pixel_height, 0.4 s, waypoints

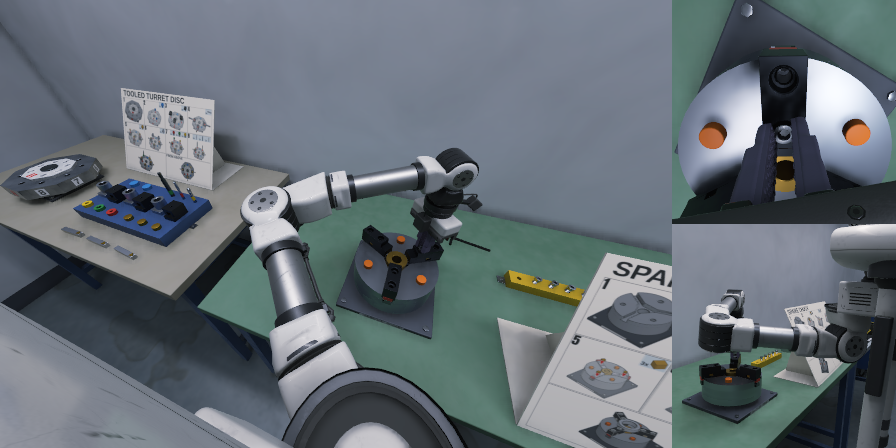R 229 450 384, 0 100 -1, 37 -1 -93, 13. Base. Camera 613, 0 70 72, 100 0 0

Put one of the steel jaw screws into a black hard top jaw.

R422244165500500499517 B500500500
